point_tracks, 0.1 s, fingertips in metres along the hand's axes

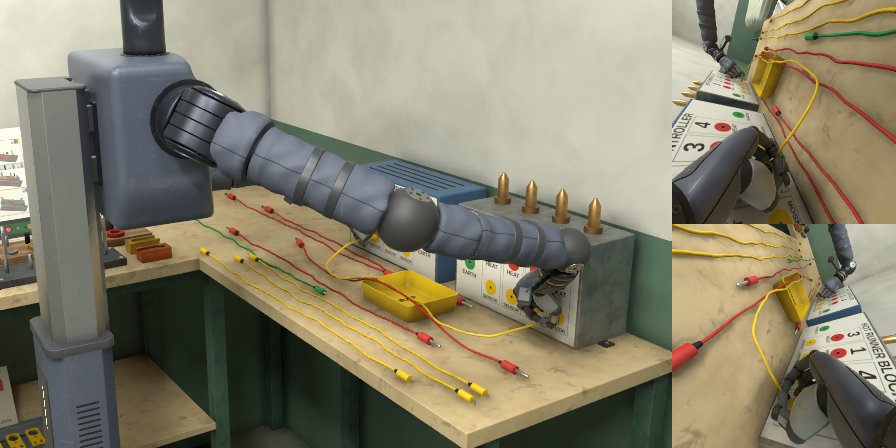R 380 182 1621, 37 79 49, -58 -22 79, 0, tips 21 39 106, 19 54 110, 6 44 68, -10 41 61, -22 40 55. L 67 48 2104, 40 79 47, -43 -29 85, 0, tips 19 -52 96, 20 -48 108, 6 -45 62, -10 -44 55, -22 -42 50. Base. Camera 1542, 0 -96 -29
0: (525.9, 272.5, 1.562)
1: (547.3, 324.3, 1.613)
2: (539.0, 320.9, 1.629)
3 thumb: (0.021, 0.039, 0.106)
4 index: (0.019, 0.054, 0.110)
5 middle: (0.006, 0.044, 0.068)
6 ring: (-0.010, 0.041, 0.061)
7 little: (-0.022, 0.040, 0.055)
10: (343.3, 202.9, 2.047)
11: (361.4, 242.0, 2.112)
12: (365.3, 244.7, 2.095)
13 thumb: (0.019, -0.052, 0.096)
14 index: (0.020, -0.048, 0.108)
15 middle: (0.006, -0.045, 0.062)
16 ring: (-0.010, -0.044, 0.055)
17 little: (-0.022, -0.042, 0.050)
base: (0.000, 0.000, 0.000)

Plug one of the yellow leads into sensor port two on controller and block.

0: (526.2, 272.9, 1.561)
1: (547.6, 324.7, 1.612)
2: (539.2, 321.3, 1.628)
3 thumb: (0.020, 0.055, 0.096)
4 index: (0.023, 0.036, 0.096)
6 ring: (-0.011, 0.041, 0.061)
10: (343.5, 203.0, 2.046)
11: (361.5, 242.2, 2.111)
12: (365.4, 244.8, 2.094)
13 thumb: (0.022, -0.067, 0.088)
14 index: (0.026, -0.023, 0.080)
16 ring: (-0.011, -0.044, 0.055)
17 little: (-0.022, -0.042, 0.051)
